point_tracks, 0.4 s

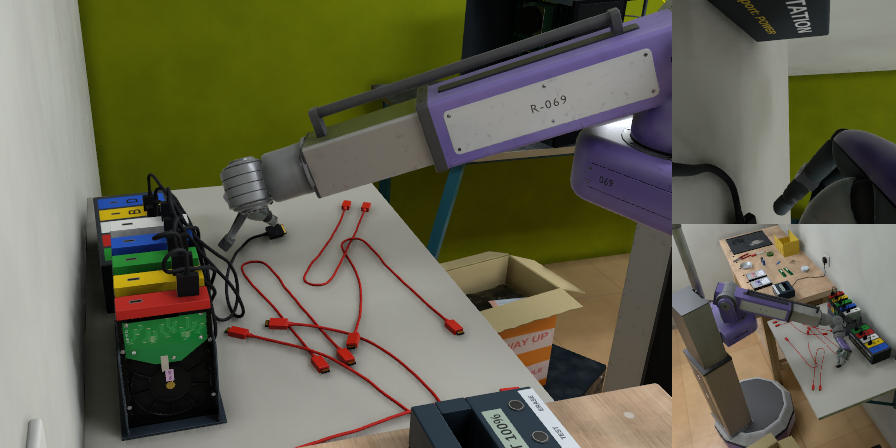R -120 -13 1331, 45 39 80, -68 -44 59, 1, tips 15 33 121, 16 62 122, 6 37 86, -9 31 78, -18 32 70. Base. Camera 604, 2 -90 -43
0: (225.8, 185.3, 1.235)
1: (268.8, 218.0, 1.325)
2: (261.2, 212.7, 1.338)
3: (0.015, 0.033, 0.121)
4: (0.016, 0.062, 0.122)
5: (0.006, 0.037, 0.086)
6: (-0.009, 0.031, 0.078)
7: (-0.018, 0.032, 0.070)
base: (0.000, 0.000, 0.000)

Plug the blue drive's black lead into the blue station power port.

0: (219.4, 186.4, 1.230)
1: (268.5, 225.3, 1.305)
2: (262.8, 217.3, 1.323)
3: (0.015, 0.031, 0.122)
4: (0.016, 0.065, 0.122)
5: (0.006, 0.036, 0.087)
6: (-0.009, 0.031, 0.077)
7: (-0.018, 0.032, 0.071)
